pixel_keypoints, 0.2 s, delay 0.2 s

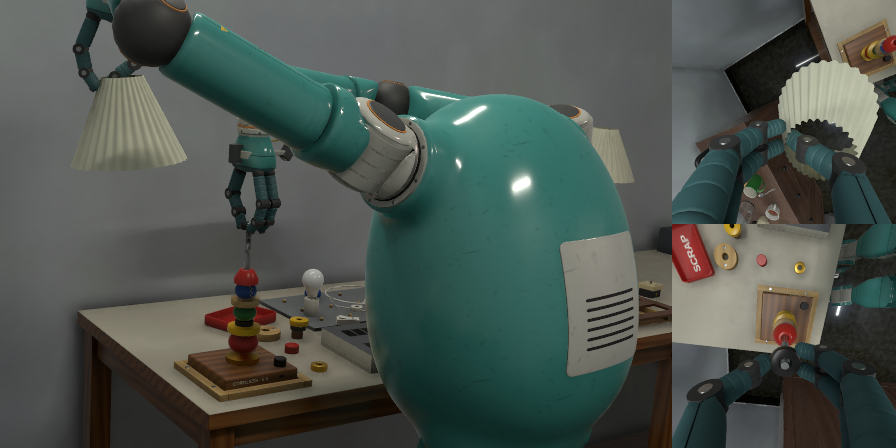R -145 -3 1652, -7 98 20, 68 19 -70, 23, tips 0 -21 145, 12 19 147, -12 20 146. L -341 -207 1432, -28 95 16, 96 26 14, 0, tips 0 9 145, 12 -6 146, -12 -6 146. Base. Camera 601, 7 -98 -19

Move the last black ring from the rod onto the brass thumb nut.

R439355505429458501439462508t500508497i500492498m500494498 L285165500t500493497i500505498m500505498 B500500500
